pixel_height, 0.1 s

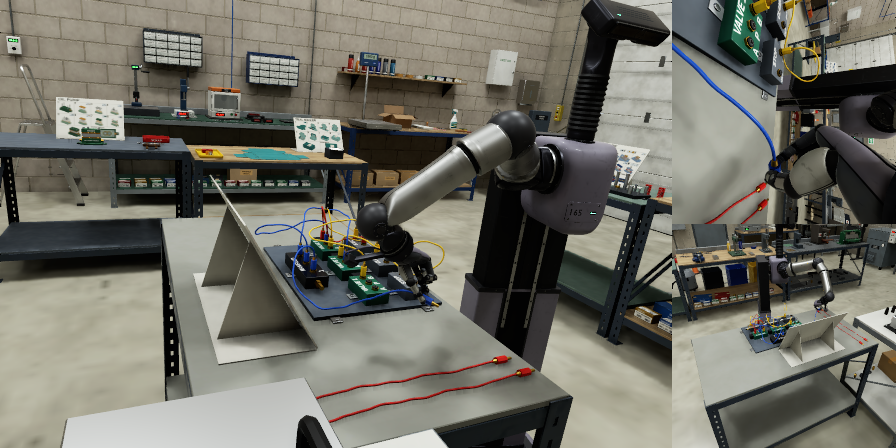R 210 390 849, 44 86 -27, 53 0 85, 4, tips 13 27 104, 14 49 105, 6 37 55, -8 35 49. Base. Camera 503, 2 29 96, 100 -8 0

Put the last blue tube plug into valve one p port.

R416267159521503533496t501511497i501489496m500500499r500500499 B500500500
